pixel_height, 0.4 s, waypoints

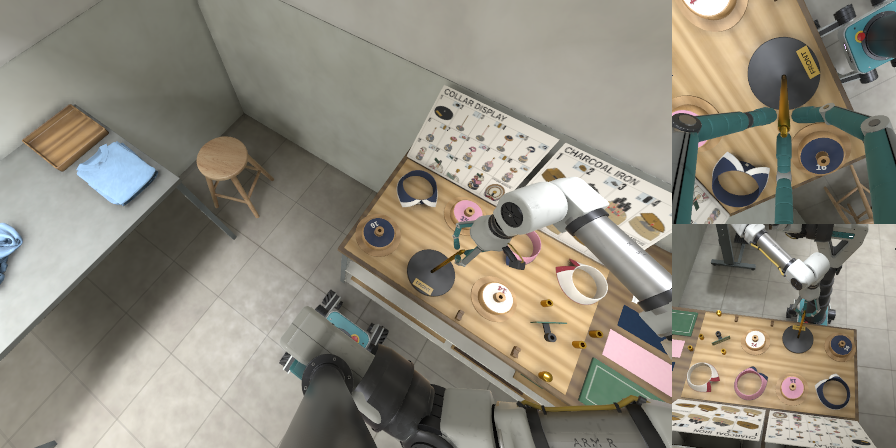R 336 749 209, 0 100 1, -100 0 8, 18, tips 0 -15 199, 13 8 199, -14 8 199. Base. Camera 1037, 0 93 36, 100 0 0

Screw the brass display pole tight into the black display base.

R460251287500390500503t500498500i502501500m499501500 B500500500
